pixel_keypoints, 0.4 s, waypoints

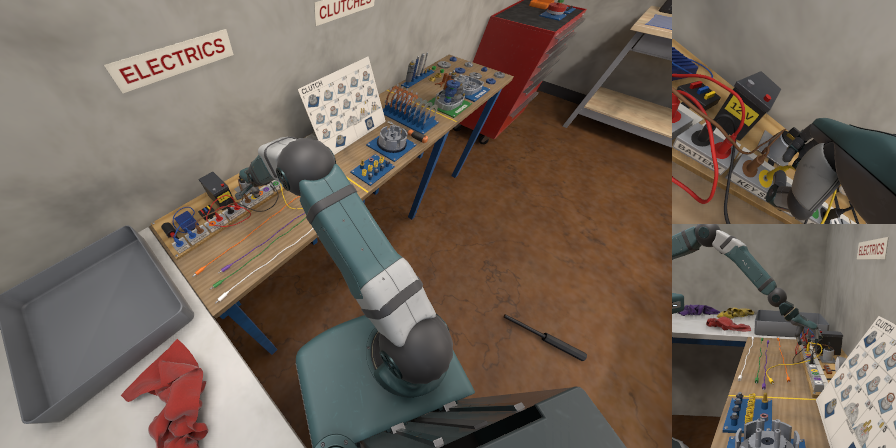R -310 -123 972, -8 49 87, -58 -73 36, 8, tips 18 31 106, 18 63 108, 7 44 74. Base. Camera 1629, 0 -59 -81

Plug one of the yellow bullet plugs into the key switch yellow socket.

R410418502419452504417448500t500505500i501493500m499500500 B500500500
